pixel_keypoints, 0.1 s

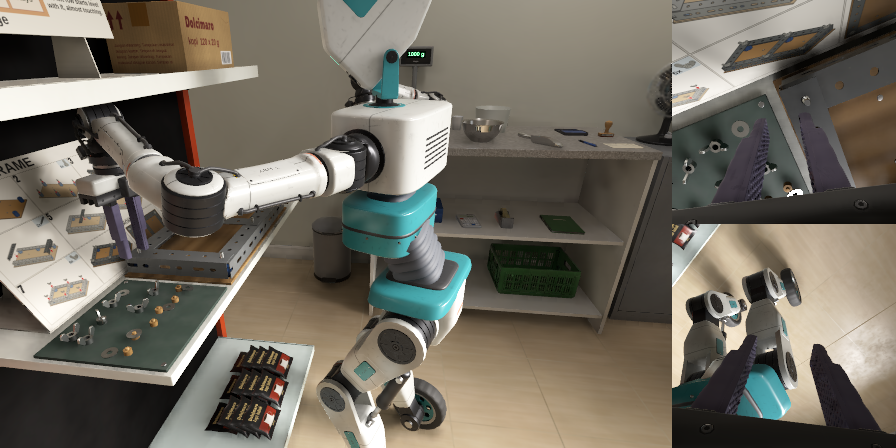R 129 -226 1323, 16 97 15, 86 -22 45, 56. L -421 50 806, 2 91 41, 38 -39 84, 32. Base. Camera 435, -1 -92 -40

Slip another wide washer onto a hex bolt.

R531347500 L273476458299551459276569459
